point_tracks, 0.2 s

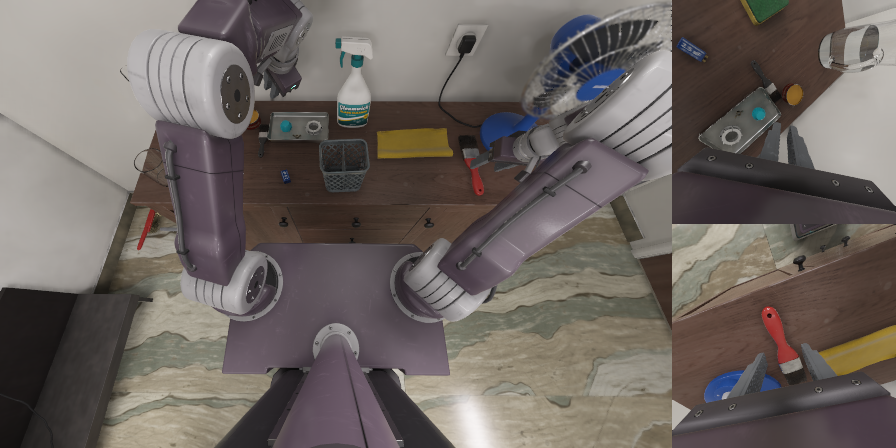R 435 -170 692, 0 2 100, -99 -12 0, 59. L -172 -361 642, -35 -7 93, -56 -78 -27, 14. Camera 656, 0 -36 -93
0: (517.2, 151.0, 0.572)
1: (499.3, 165.8, 0.692)
2: (471.9, 162.7, 0.692)
10: (276.1, 63.8, 0.530)
11: (266.6, 82.2, 0.637)
12: (274.6, 94.1, 0.647)

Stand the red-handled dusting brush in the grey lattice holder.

0: (515.4, 156.1, 0.581)
1: (498.2, 169.0, 0.701)
2: (471.1, 168.4, 0.701)
10: (274.0, 63.4, 0.532)
11: (264.0, 82.0, 0.639)
12: (272.2, 93.8, 0.648)
